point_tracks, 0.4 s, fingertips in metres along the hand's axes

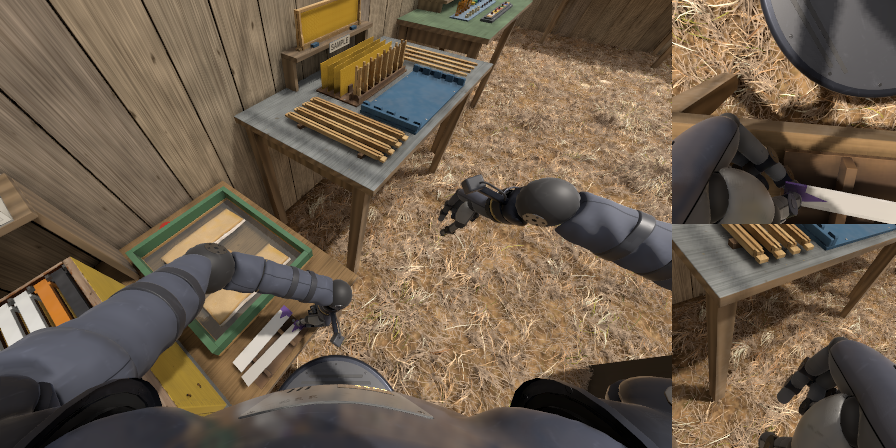R 257 -1 574, -31 59 75, 15 -75 65, 16, tips 16 25 125, 15 69 125, 6 44 74, -10 40 66, -21 40 59. L -108 311 752, -86 37 35, -50 -46 -73, 0, tips 15 -40 124, 19 -50 125, 6 -44 73, -10 -40 65, -22 -39 58. Base. Head 0 54. Camera 807, 0 -58 -81
0: (481.3, 187.5, 0.484)
1: (444.0, 228.6, 0.562)
2: (441.8, 217.2, 0.585)
3 thumb: (0.016, 0.025, 0.125)
4 index: (0.015, 0.069, 0.125)
5 middle: (0.006, 0.044, 0.074)
6 ring: (-0.010, 0.040, 0.066)
7 little: (-0.021, 0.040, 0.059)
10: (333.3, 313.8, 0.710)
11: (298.4, 322.3, 0.745)
12: (302.2, 323.3, 0.759)
13 thumb: (0.015, -0.040, 0.124)
14 index: (0.019, -0.050, 0.125)
15 middle: (0.006, -0.044, 0.073)
16 ring: (-0.010, -0.040, 0.065)
17 little: (-0.022, -0.039, 0.058)
base: (0.000, 0.000, 0.000)
head: (0.001, 0.948)

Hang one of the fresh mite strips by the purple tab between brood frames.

0: (481.4, 187.5, 0.484)
1: (444.1, 228.6, 0.562)
2: (441.9, 217.2, 0.585)
3 thumb: (0.015, 0.025, 0.125)
4 index: (0.015, 0.068, 0.126)
5 middle: (0.006, 0.043, 0.074)
6 ring: (-0.010, 0.041, 0.066)
10: (333.0, 313.1, 0.703)
11: (297.8, 321.6, 0.738)
12: (301.7, 322.7, 0.753)
13 thumb: (0.022, -0.079, 0.100)
14 index: (0.026, -0.010, 0.098)
15 middle: (0.006, -0.044, 0.069)
16 ring: (-0.010, -0.040, 0.060)
17 little: (-0.020, -0.040, 0.055)
